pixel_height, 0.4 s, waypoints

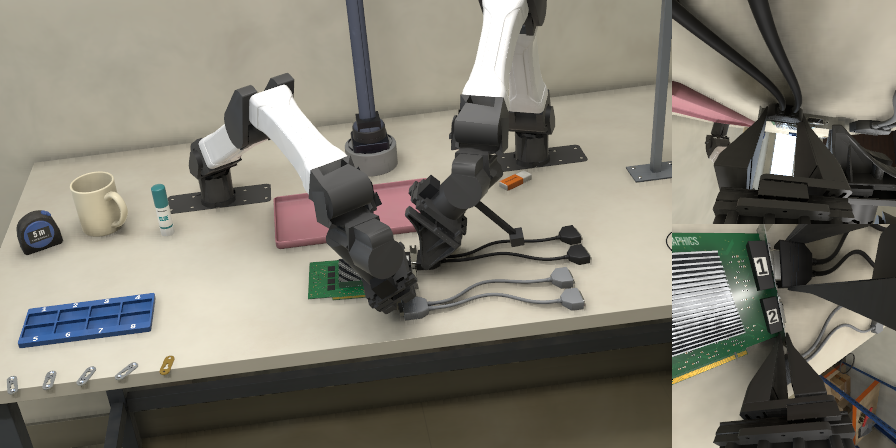R 27 898 1267, 51 84 17, 85 -52 2, 6. L 61 899 1342, -68 73 10, -15 0 -99, 39. Camera 916, -5 52 85, 99 10 0

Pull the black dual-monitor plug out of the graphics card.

R404284019500500502494 L439254016500464497490
